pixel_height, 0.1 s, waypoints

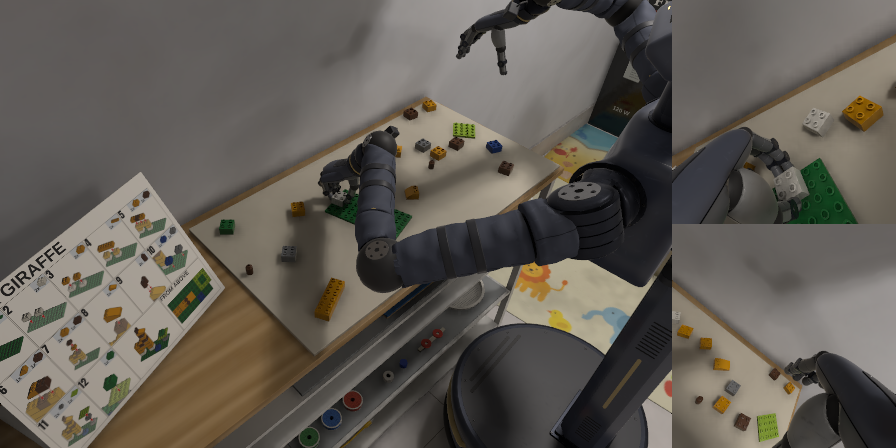R 347 591 1161, 0 100 0, -71 0 70, 96, tips 15 -12 123, 21 106 124, 4 106 125, -13 107 122, -28 104 102. L 13 855 979, 0 100 0, 86 0 -51, 26, tips 15 -26 124, 24 -67 125, 7 -67 125, -10 -43 56, -22 -42 51. Camera 889, 0 70 72, 100 0 0

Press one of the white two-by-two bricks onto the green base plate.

R480061298500500500500 L339195034499500499487t500499500i500500501m500501500r500500500l500500500
